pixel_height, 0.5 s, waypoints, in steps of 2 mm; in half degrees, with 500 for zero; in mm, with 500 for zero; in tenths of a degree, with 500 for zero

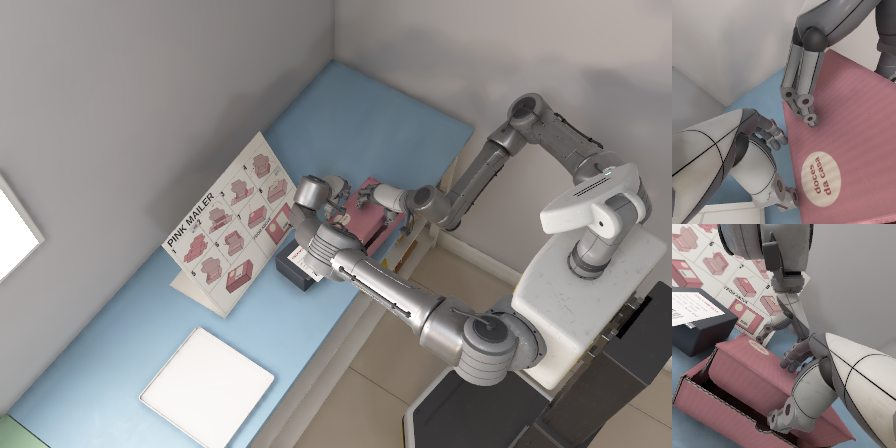R 118 1649 1051, -18 97 14, -78 -23 59, 67, tips 12 12 134, 25 95 135, 7 96 135, -11 92 131. L 12 1682 1097, 2 100 -1, -43 0 -90, 68, tips 12 -9 134, 25 -94 135, 7 -93 135, -11 -94 131. Base. Camera 2527, 1 85 53, 100 -1 0

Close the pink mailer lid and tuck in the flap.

R374215434502500502484t501503500i500494501m499487499r500500500 L336205422500500500501t500501500i500500500m500500500r500500500 B500500500
